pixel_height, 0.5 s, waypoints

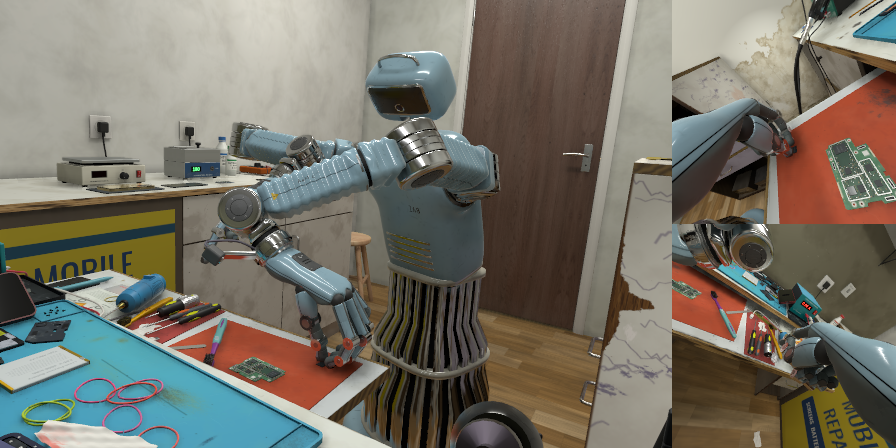R -175 232 896, 0 100 0, -78 0 -62, 0, tips 34 119 85, 32 166 127, 6 62 69, -10 58 63, -22 58 57. L 6 309 629, 0 100 -1, -91 0 41, 0, tips 17 -81 125, 25 -97 127, 6 -97 127, -11 -97 122, -28 -101 106. Camera 326, 1 19 98, 100 -6 0

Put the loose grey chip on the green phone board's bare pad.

R239249093500500500500t500500501i500500500m500500501r501501500l501500500 L326356012501501500501t500500500i499505500m500503500r500504500l500504500
